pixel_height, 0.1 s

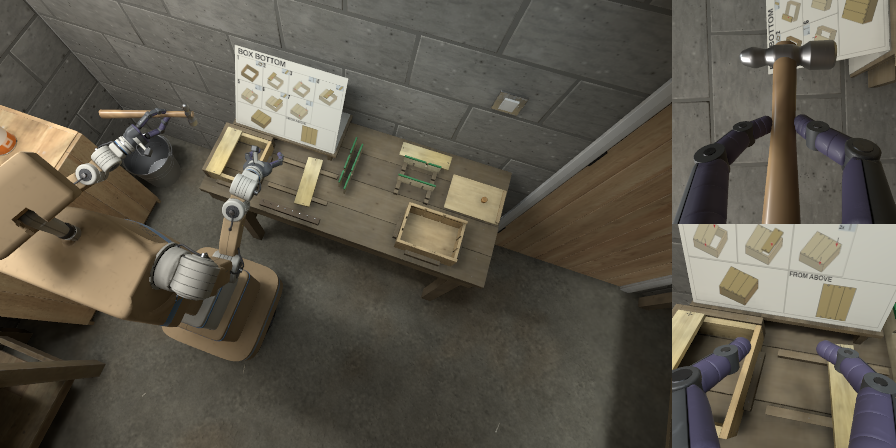R -247 1179 650, 16 57 80, 98 0 -20, 59, tips 0 -38 146, 0 38 147. L -595 1108 758, 71 0 71, 0 100 0, 15, tips 0 16 145, 0 -16 146. Base. Camera 1385, -1 95 31, 100 1 0

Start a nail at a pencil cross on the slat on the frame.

R267152206500500500499t500500500i500500500 L163114277500500499485t500473486i500539476 B502524500
